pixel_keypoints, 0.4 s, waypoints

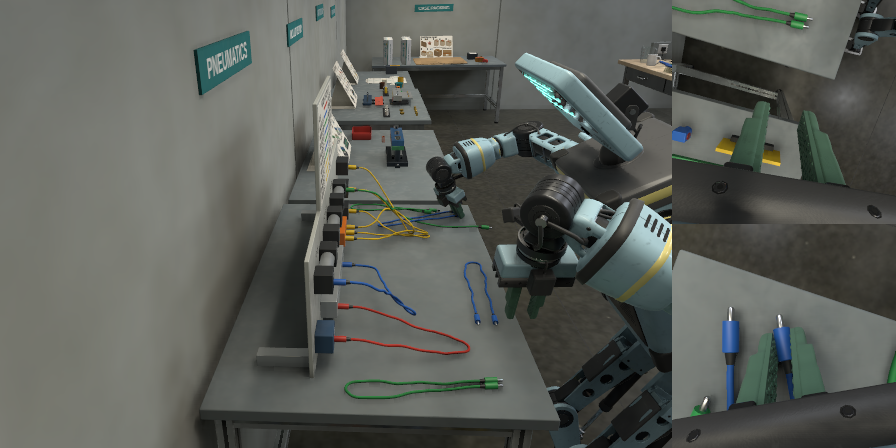R 436 -36 1907, 46 69 56, 47 35 -81, 13. L 300 138 871, 1 78 62, 100 -1 -1, 26. Base. Camera 761, -2 -91 -40

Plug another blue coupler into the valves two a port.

R611447497619482495623485501 L699542500 B500500500
